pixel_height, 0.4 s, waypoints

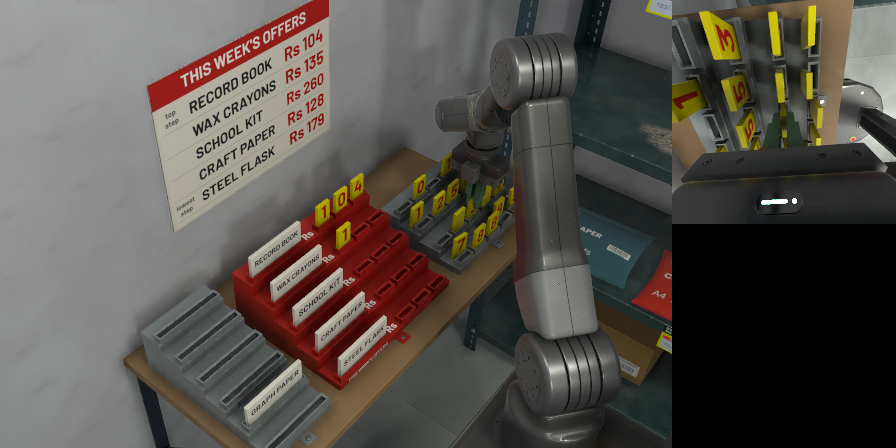R 287 1049 1251, 0 100 0, 76 0 -65, 7. Base. Camera 1129, 0 67 75, 100 0 0

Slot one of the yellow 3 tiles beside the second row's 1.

R474183123500500500493 B500500500
